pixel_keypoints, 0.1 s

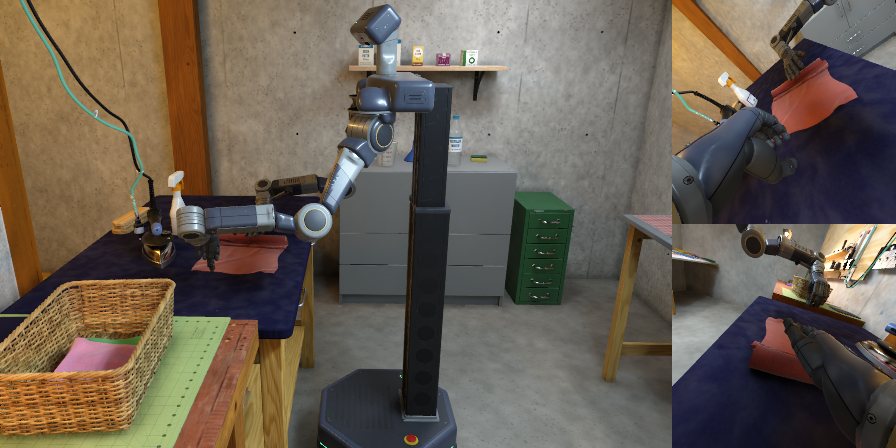R -225 57 1845, 29 95 -14, -25 -7 -97, 29, tips 56 104 75, 26 141 100, 5 153 102, -18 145 97, -40 123 85. L -348 106 1488, -1 83 55, 5 55 -83, 30, tips 15 -25 124, 21 -69 125, 4 -69 125, -12 -70 122, -27 -72 109. Base. Camera 1511, 0 -95 -32

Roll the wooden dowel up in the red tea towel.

R427473506438521503434520509i500502496m500500500r500500500l500500500 L372502500376562503378548498t500500500i500500500m500500500r500500500l500500500 B500511501
